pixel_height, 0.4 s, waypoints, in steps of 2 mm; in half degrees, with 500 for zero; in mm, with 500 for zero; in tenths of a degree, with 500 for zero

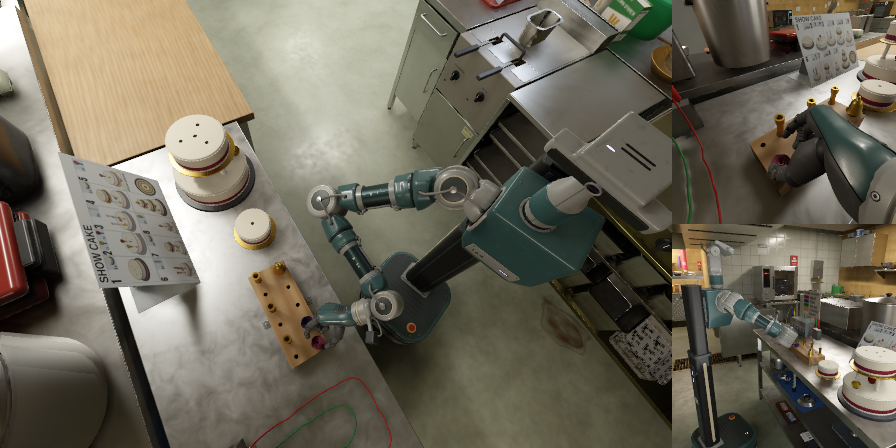R 23 893 50, -35 76 -55, -90 -12 41, 28, tips 15 17 124, 15 76 125, 6 44 74, -10 40 66, -22 39 60. Base. Camera 1822, 7 91 40, 100 -8 0

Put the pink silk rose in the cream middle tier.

R317339463479511497501t500500500m500500500r500500500l501500500
